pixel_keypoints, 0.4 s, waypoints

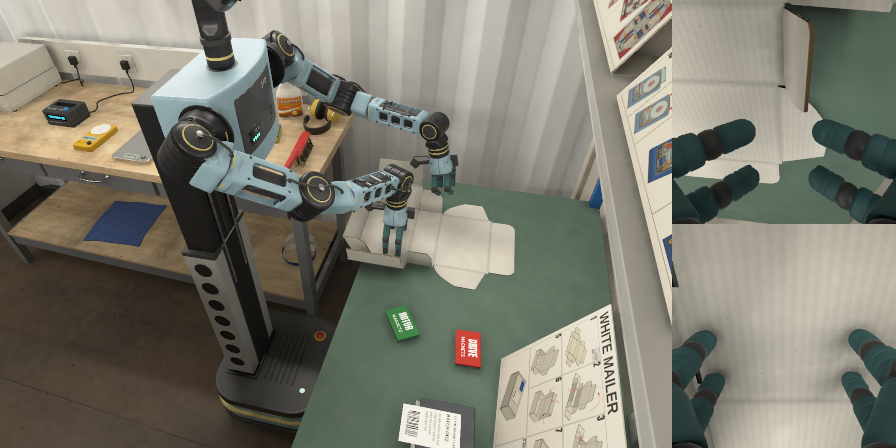R 177 43 1381, 6 74 67, 27 -66 70, 95, tips 19 -57 131, 19 55 131, -19 55 132, -19 -56 131. L 340 -96 1423, 28 81 51, 31 -58 76, 33, tips 19 25 110, 19 -25 109, -19 -25 109, -19 25 109. Base. Camera 1846, -6 -74 -67

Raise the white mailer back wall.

R559481505553548502561506507t500501501i500501501m500502500r500500501 L602413515610457512608469517t500499499i500502499m500502499r500498499 B500500500
